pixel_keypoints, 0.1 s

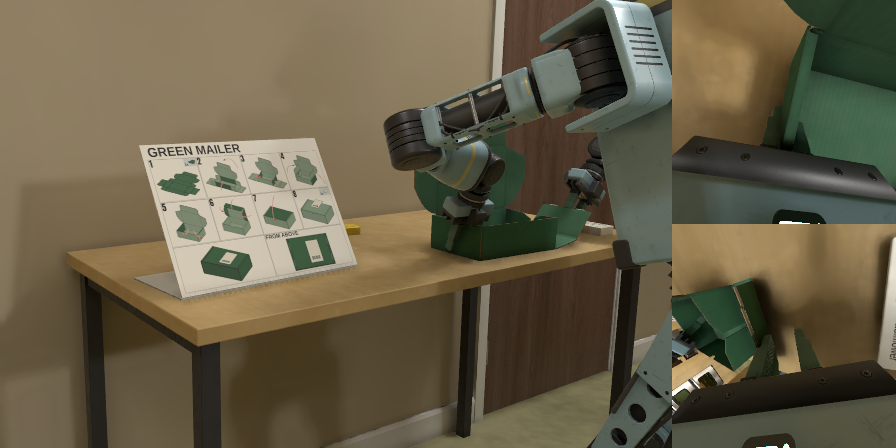R 602 -13 1929, -50 85 -17, 66 51 55, 30. L 273 48 1726, -24 84 49, 83 -8 55, 9. Base. Camera 379, 1 -98 -18

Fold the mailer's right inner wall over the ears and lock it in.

R745429494718478490733499499 L634466500619531499612532502 B500500500
